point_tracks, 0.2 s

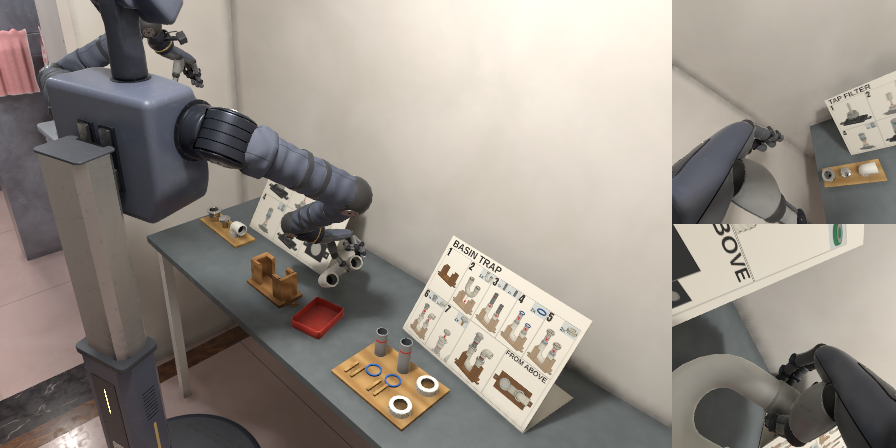R 53 112 1575, 53 84 11, 73 -52 45, 34, tips 16 19 125, 25 69 126, 7 69 125, -10 43 56, -22 42 51. L -453 -413 1606, -3 87 50, -48 42 -77, 96, tips 15 12 123, 21 -106 124, 4 -106 125, -13 -107 122, -28 -104 102. Base. Camera 1001, 3 -87 -50
0: (331.4, 226.9, 1.562)
1: (346.3, 265.8, 1.563)
2: (359.3, 255.8, 1.588)
3: (0.016, 0.019, 0.125)
4: (0.025, 0.069, 0.126)
5: (0.007, 0.069, 0.125)
6: (-0.010, 0.043, 0.056)
7: (-0.022, 0.042, 0.051)
10: (181.3, 46.1, 1.547)
11: (172.0, 91.4, 1.562)
12: (198.8, 82.8, 1.651)
13: (0.015, 0.012, 0.123)
14: (0.021, -0.106, 0.124)
15: (0.004, -0.106, 0.125)
16: (-0.013, -0.107, 0.122)
17: (-0.028, -0.104, 0.102)
base: (0.000, 0.000, 0.000)

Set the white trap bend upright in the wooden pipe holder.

0: (324.6, 225.4, 1.565)
1: (345.9, 260.4, 1.569)
2: (353.8, 252.3, 1.590)
3: (0.021, 0.067, 0.103)
4: (0.021, 0.044, 0.116)
5: (0.006, 0.044, 0.114)
6: (-0.011, 0.044, 0.055)
10: (181.2, 46.1, 1.547)
11: (172.0, 91.4, 1.562)
12: (198.7, 82.8, 1.651)
